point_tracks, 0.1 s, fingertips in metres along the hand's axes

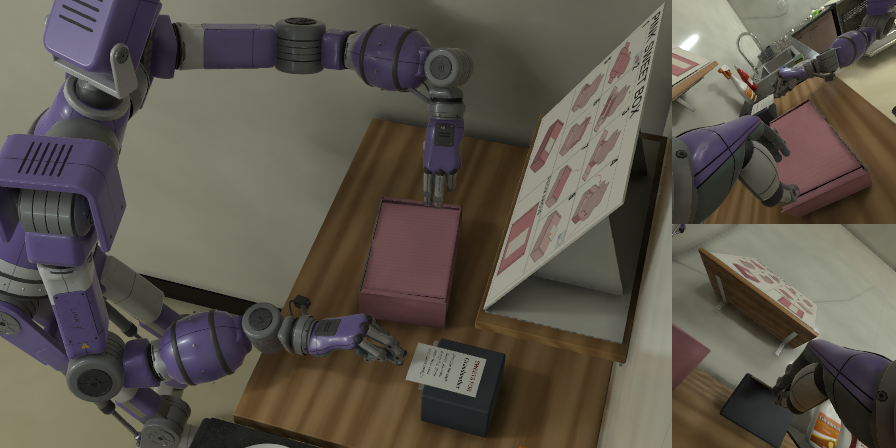R 98 214 1694, 84 52 15, 44 -48 -76, 0, tips 15 41 124, 24 49 125, 6 49 125, -10 41 60. L 176 -61 1870, 4 68 73, 11 -73 68, 41, tips 15 -19 124, 24 -75 125, 6 -75 125, -10 -40 66. Base. Camera 2304, -4 -68 -73
0: (333.5, 317.3, 1.675)
1: (392.5, 357.3, 1.701)
2: (398.4, 352.6, 1.686)
3 thumb: (0.015, 0.041, 0.124)
4 index: (0.024, 0.049, 0.125)
5 middle: (0.006, 0.049, 0.125)
6 ring: (-0.010, 0.041, 0.060)
10: (435.5, 139.1, 1.783)
11: (434.0, 176.8, 1.891)
12: (432.5, 200.9, 1.849)
13 thumb: (0.015, -0.019, 0.124)
14 index: (0.024, -0.075, 0.125)
15 middle: (0.006, -0.075, 0.125)
16 ring: (-0.010, -0.040, 0.066)
base: (0.000, 0.000, 0.000)

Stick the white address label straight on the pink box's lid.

0: (331.0, 322.1, 1.668)
1: (390.3, 362.3, 1.693)
2: (396.2, 357.6, 1.678)
3 thumb: (0.015, 0.044, 0.123)
4 index: (0.023, 0.048, 0.124)
5 middle: (0.006, 0.048, 0.124)
6 ring: (-0.010, 0.040, 0.060)
10: (433.5, 143.2, 1.776)
11: (432.1, 180.9, 1.884)
12: (430.6, 205.3, 1.842)
16 ring: (-0.010, -0.041, 0.066)
base: (0.002, 0.010, 0.000)
